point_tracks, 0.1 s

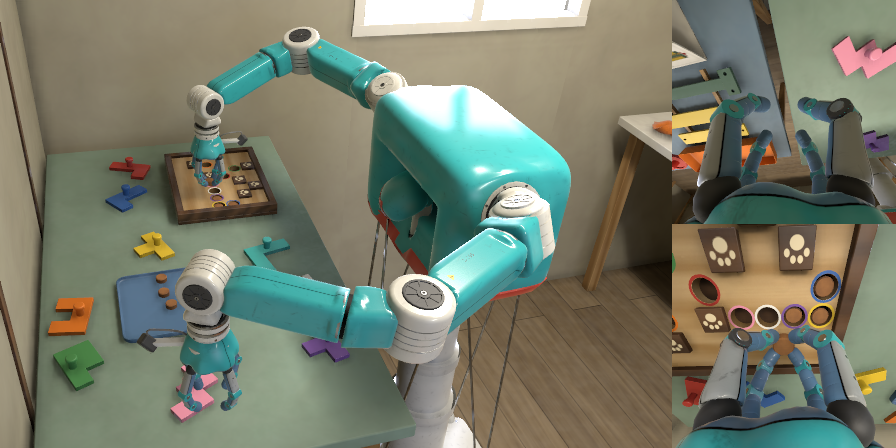R -325 -114 1802, -6 83 55, -49 46 -74, 19, tips 0 -17 122, 16 0 123, 0 15 123, -16 0 123. L -189 257 1070, -6 84 54, -77 -38 50, 45, tips 0 29 123, 29 0 123, 0 -29 123, -29 0 123. Base. Camera 993, 6 -83 -55
0: (206.0, 136.4, 1.736)
1: (212.8, 175.5, 1.816)
2: (203.5, 181.7, 1.788)
3: (0.000, -0.017, 0.122)
4: (0.016, 0.000, 0.123)
5: (0.000, 0.015, 0.123)
6: (-0.016, 0.000, 0.123)
10: (207.8, 332.7, 1.005)
11: (196.4, 381.6, 1.086)
12: (225.6, 403.0, 1.054)
13: (0.000, 0.029, 0.123)
14: (0.029, 0.000, 0.123)
15: (0.000, -0.029, 0.123)
16: (-0.029, 0.000, 0.123)
base: (0.000, 0.000, 0.000)

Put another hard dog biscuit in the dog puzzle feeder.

0: (209.5, 130.1, 1.777)
1: (214.2, 169.7, 1.852)
2: (208.7, 173.5, 1.834)
3: (0.000, -0.005, 0.116)
4: (-0.002, 0.000, 0.113)
5: (0.000, -0.003, 0.112)
6: (0.003, 0.000, 0.112)
10: (207.7, 332.9, 1.005)
11: (196.3, 381.9, 1.086)
12: (225.3, 403.2, 1.054)
13: (0.000, 0.028, 0.123)
14: (0.028, 0.000, 0.123)
16: (-0.028, 0.000, 0.123)
